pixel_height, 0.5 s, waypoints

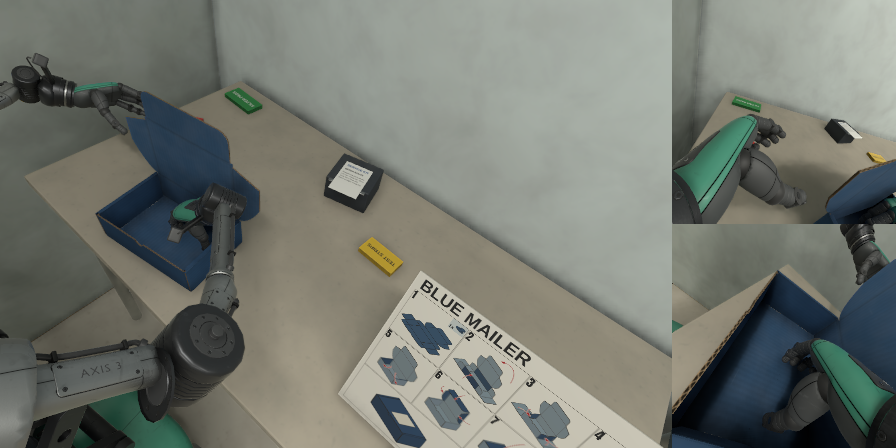R -233 759 552, -2 100 -2, -80 0 60, 80, tips 15 0 124, 21 93 125, 5 97 124, -13 95 122, -27 93 108. L -398 627 803, 80 47 -38, -47 8 -88, 80, tips 15 1 125, 21 -95 126, 4 -94 125, -12 -95 122, -27 -92 108. Base. Camera 775, 10 76 64, 99 -13 0

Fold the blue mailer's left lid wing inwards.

R195247000498500500499t500500500i500500500m499497502r500500500l500503499 L152118147484480490501t500500500i500500500m500501500r500500500l499497498 B500500500
